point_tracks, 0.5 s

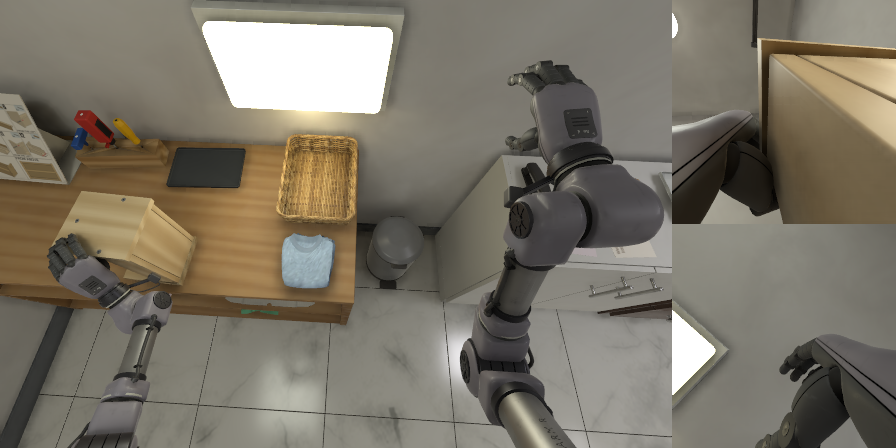R 293 -183 476, 4 -40 92, -9 -91 -39, 78, tips 15 1 125, 25 93 125, 5 94 125, -15 94 122, -38 93 108. L -608 42 681, -69 -66 30, 0 41 91, 9, tips 16 -34 124, 21 -57 126, 5 -58 126, -12 -58 121, -29 -51 108. Base. Head 0 66. Camera 1682, 0 -41 -91
0: (565.8, 115.0, 0.366)
1: (510.9, 141.3, 0.496)
2: (520.2, 77.1, 0.457)
3: (0.015, 0.001, 0.125)
4: (0.025, 0.093, 0.125)
5: (0.005, 0.094, 0.125)
6: (-0.015, 0.094, 0.122)
7: (-0.038, 0.093, 0.108)
10: (96.7, 277.8, 0.645)
11: (78.3, 243.2, 0.694)
12: (68.3, 238.8, 0.668)
13: (0.016, -0.034, 0.124)
14: (0.021, -0.057, 0.126)
15: (0.005, -0.058, 0.126)
16: (-0.012, -0.058, 0.121)
17: (-0.029, -0.051, 0.108)
base: (0.000, 0.000, 0.000)
head: (0.000, 1.150)

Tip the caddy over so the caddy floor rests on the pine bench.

0: (565.4, 114.9, 0.366)
1: (510.5, 141.3, 0.496)
2: (519.8, 76.8, 0.457)
3: (0.014, 0.001, 0.125)
7: (-0.038, 0.093, 0.107)
10: (99.0, 274.9, 0.649)
11: (76.2, 242.0, 0.691)
12: (69.2, 239.0, 0.673)
13: (0.023, -0.078, 0.097)
14: (0.019, -0.033, 0.113)
15: (0.005, -0.044, 0.119)
16: (-0.012, -0.054, 0.119)
17: (-0.029, -0.050, 0.108)
